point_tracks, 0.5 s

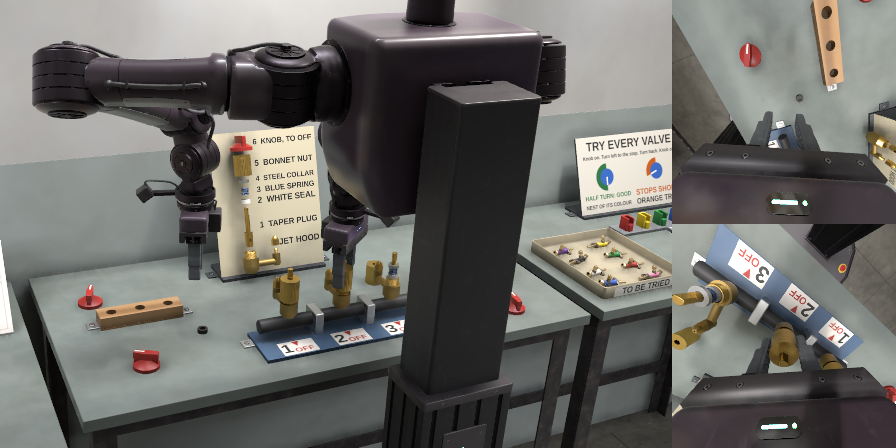R 13 101 1752, -6 92 40, -38 35 -86, 36. L -251 78 1646, -6 92 40, -6 -40 91, 32. Base. Camera 896, 6 -92 -40
0: (346.1, 218.2, 1.704)
1: (347.4, 270.4, 1.775)
2: (336.3, 282.0, 1.728)
10: (194.4, 204.8, 1.599)
11: (195.5, 260.5, 1.670)
12: (193.2, 273.4, 1.623)
base: (0.000, 0.000, 0.000)

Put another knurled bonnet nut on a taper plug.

0: (346.0, 218.8, 1.703)
1: (352.3, 270.9, 1.776)
2: (330.6, 282.4, 1.726)
10: (194.3, 205.1, 1.598)
11: (195.4, 260.7, 1.670)
12: (193.1, 273.7, 1.622)
